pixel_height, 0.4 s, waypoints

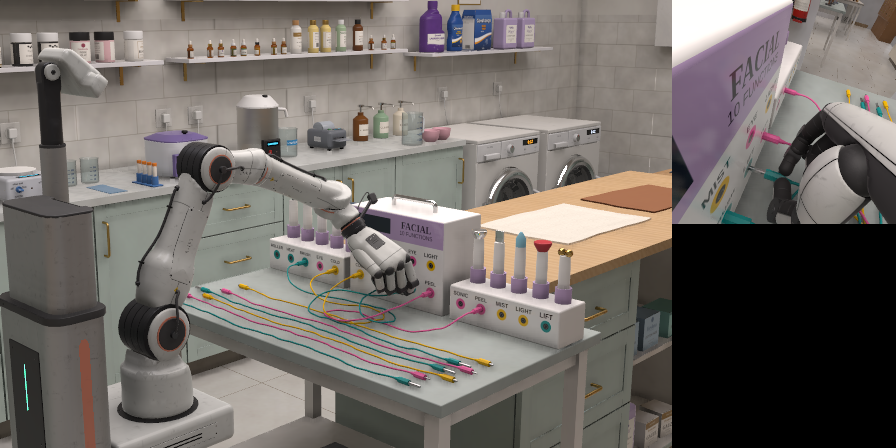R 156 696 2265, 24 93 27, 67 4 -74, 0, tips 25 52 155, 27 78 157, 10 64 89, -14 61 79, -31 59 72. Base. Camera 746, 0 22 98, 100 0 0

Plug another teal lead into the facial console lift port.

R401293049500500500500t502510495i501491495m500500500r499501500l501500500 B500500500
